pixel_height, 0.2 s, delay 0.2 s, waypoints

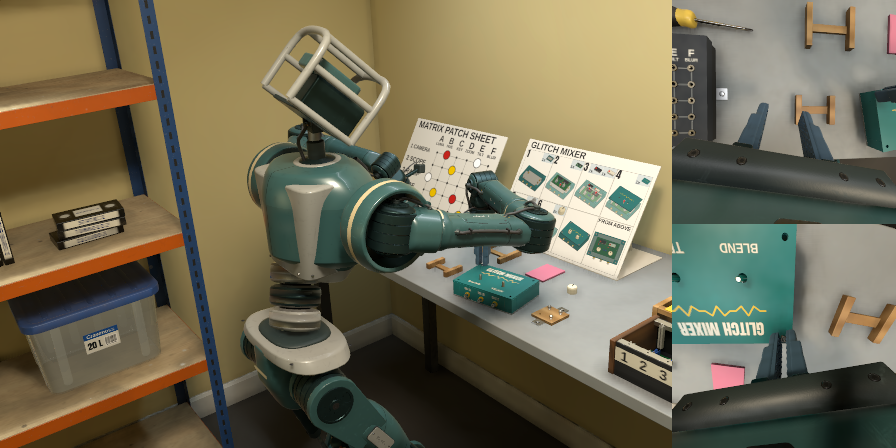R 308 770 1611, -2 100 1, -84 -2 54, 8. L 171 714 1749, 43 89 17, 37 0 -93, 40. Base. Camera 828, -3 37 93, 100 9 0

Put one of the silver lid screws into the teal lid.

R481260055500500500492 L421224114501498500500 B500500500
